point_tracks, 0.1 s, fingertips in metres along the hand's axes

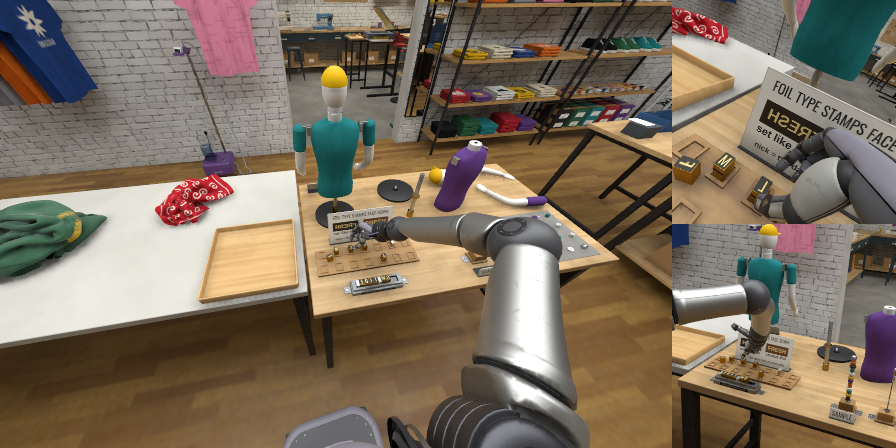R 62 65 779, -47 69 56, -21 -70 69, 18, tips 13 18 105, 13 60 105, 5 36 62, -8 34 55. Camera 661, 0 -70 -72
0: (372.2, 217.3, 0.713)
1: (354.3, 245.7, 0.766)
2: (351.5, 237.5, 0.792)
3 thumb: (0.013, 0.018, 0.105)
4 index: (0.013, 0.060, 0.105)
5 middle: (0.005, 0.036, 0.062)
6 ring: (-0.008, 0.034, 0.055)

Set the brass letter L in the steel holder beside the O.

0: (371.9, 218.2, 0.716)
1: (354.1, 246.3, 0.770)
2: (351.3, 238.1, 0.796)
4 index: (0.013, 0.061, 0.105)
